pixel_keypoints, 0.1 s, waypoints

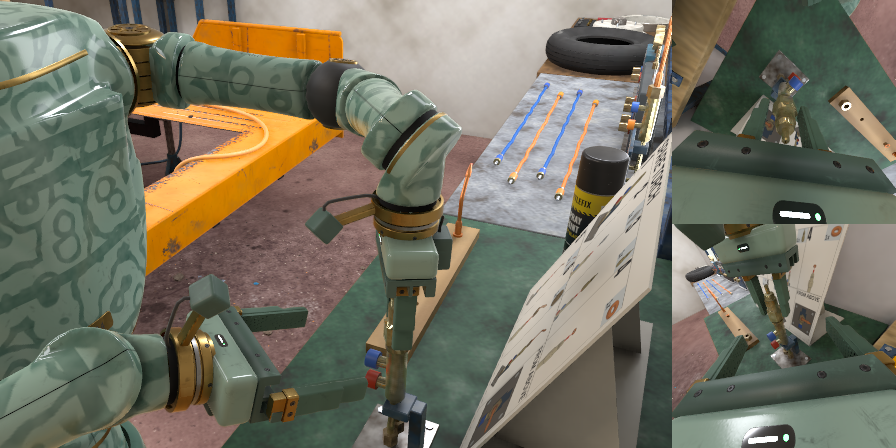R -14 123 597, 85 0 53, 48 41 -77, 110. L 68 107 664, 0 88 48, -4 -48 88, 40. Base. Camera 602, -1 -88 -48

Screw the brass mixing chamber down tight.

R366708502456633501518748502 L568499500546624494579668504 B500500500
